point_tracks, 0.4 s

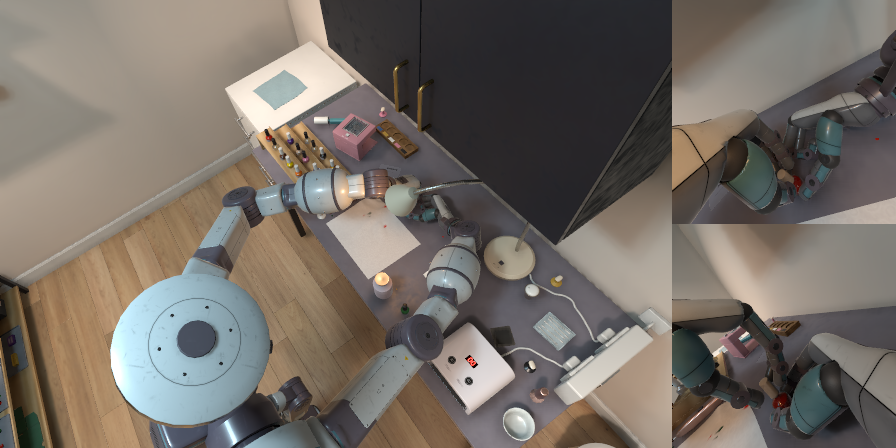R 275 -51 1539, -78 7 62, 29 -84 46, 12, tips 22 36 154, 23 80 155, 9 56 79. L 257 -73 1504, 16 51 85, -72 65 -25, 17, tips 22 -39 153, 34 -77 154, 9 -77 154. Base. Camera 1339, -16 -50 -85
0: (441.0, 205.6, 1.464)
1: (409.3, 212.5, 1.532)
2: (411.1, 205.4, 1.546)
3: (0.022, 0.036, 0.154)
4: (0.023, 0.080, 0.155)
5: (0.009, 0.056, 0.079)
10: (406.4, 182.7, 1.403)
11: (403.6, 205.8, 1.500)
12: (410.6, 199.2, 1.509)
13: (0.022, -0.039, 0.153)
14: (0.034, -0.077, 0.154)
15: (0.009, -0.077, 0.154)
base: (0.000, 0.000, 0.000)

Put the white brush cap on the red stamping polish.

0: (440.9, 205.6, 1.465)
1: (409.6, 211.2, 1.535)
2: (410.7, 206.7, 1.544)
3: (0.022, 0.042, 0.152)
4: (0.024, 0.072, 0.153)
5: (0.009, 0.056, 0.080)
10: (406.5, 182.9, 1.403)
11: (404.3, 205.2, 1.501)
12: (409.9, 200.0, 1.508)
13: (0.022, -0.043, 0.153)
14: (0.034, -0.073, 0.154)
15: (0.009, -0.073, 0.154)
